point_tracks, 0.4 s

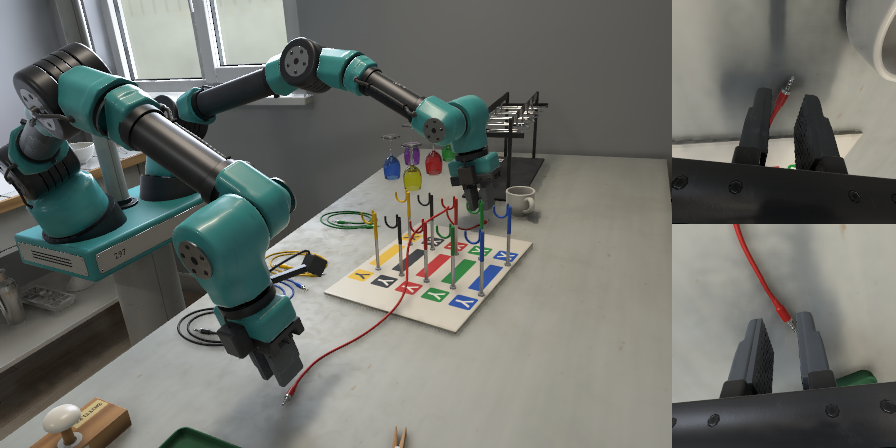R -71 181 670, 32 86 40, 73 5 -69, 22. L 316 -46 1141, 26 93 24, 76 -5 -65, 22. Camera 463, -9 -92 -38
0: (242.4, 289.3, 0.622)
1: (268.5, 361.4, 0.685)
2: (290.1, 369.4, 0.656)
10: (469.3, 148.4, 1.112)
11: (489.7, 201.3, 1.127)
12: (471.6, 202.7, 1.154)

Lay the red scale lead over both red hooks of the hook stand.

0: (227.7, 218.1, 0.613)
1: (244.1, 289.1, 0.701)
2: (290.0, 306.2, 0.634)
10: (453.8, 112.8, 1.100)
11: (486.4, 165.3, 1.098)
12: (445.6, 170.4, 1.159)
